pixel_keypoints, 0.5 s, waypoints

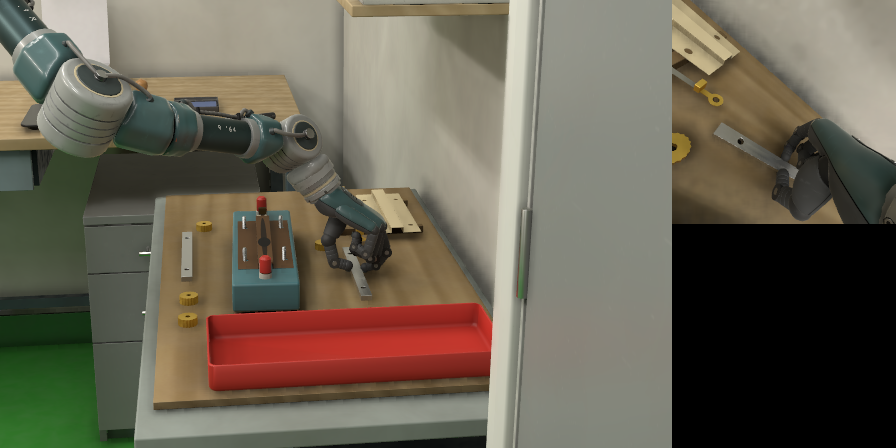R 31 74 1667, -4 97 22, 100 3 4, 4, tips 17 33 106, 20 59 109, 6 45 63, -10 43 56, -22 42 51. Base. Camera 623, 0 -95 -32

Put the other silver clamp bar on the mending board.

R523457500510575500529575500t500497500i500503500m500499500r500499500l500500500 B500500500
